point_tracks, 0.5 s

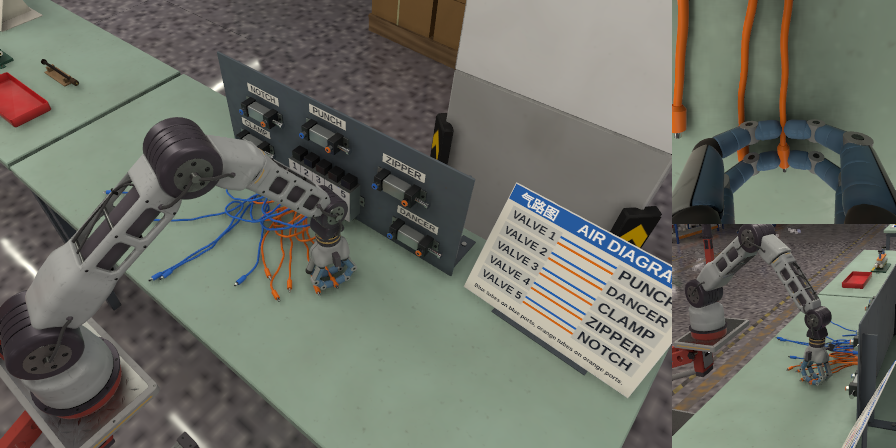R -10 143 1334, 5 72 69, 91 -32 26, 1, tips 19 -9 129, 18 8 129, -18 11 130, -18 -12 130. Base. Camera 1089, -2 -67 -74
0: (328.2, 246.4, 1.251)
1: (327.2, 280.2, 1.331)
2: (334.8, 277.3, 1.337)
3: (0.019, -0.009, 0.129)
4: (0.018, 0.008, 0.129)
5: (-0.018, 0.011, 0.130)
6: (-0.018, -0.012, 0.130)
base: (0.000, 0.000, 0.000)

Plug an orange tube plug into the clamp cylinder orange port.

0: (327.6, 237.6, 1.226)
1: (327.0, 272.4, 1.307)
2: (334.2, 269.7, 1.312)
3: (0.019, -0.001, 0.125)
4: (0.018, -0.004, 0.122)
5: (-0.018, -0.004, 0.122)
6: (-0.018, 0.003, 0.121)
